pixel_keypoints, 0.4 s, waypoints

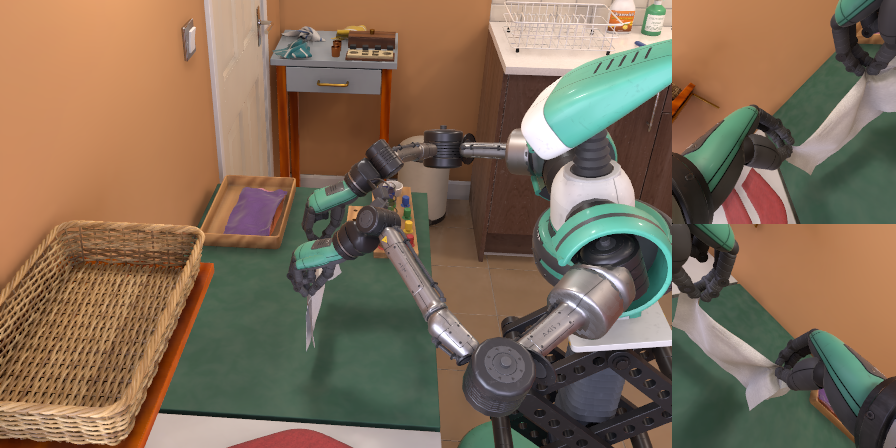R -33 33 1506, -15 84 52, -98 -7 -17, 0, tips 17 45 124, 23 59 124, 6 52 126, -10 43 56, -22 42 51. L -50 124 1357, -15 84 52, 95 27 -17, 0, tips 16 -43 123, 24 -54 125, 6 -53 124, -10 -43 56, -22 -42 51. Base. Camera 1782, 1 -86 -52

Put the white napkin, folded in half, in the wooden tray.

R465403578456471575448469575t500515494i499498500m499490495r500500500l501500500 L453462586446537582434529582t501489495i498508497m500505498r500500501l500500500 B500500500
